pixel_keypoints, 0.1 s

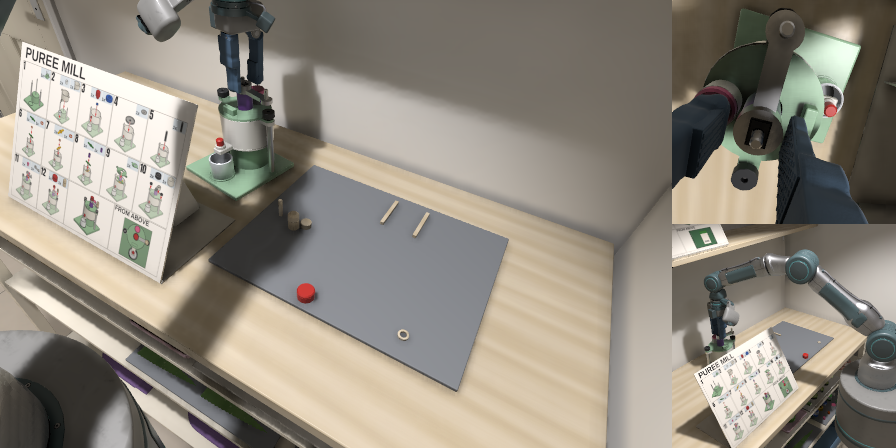R -200 -280 797, -10 75 66, -63 47 -62, 39. Base. Camera 546, 6 -73 -68

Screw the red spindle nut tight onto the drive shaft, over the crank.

R395174476410270479388280478 B500500500
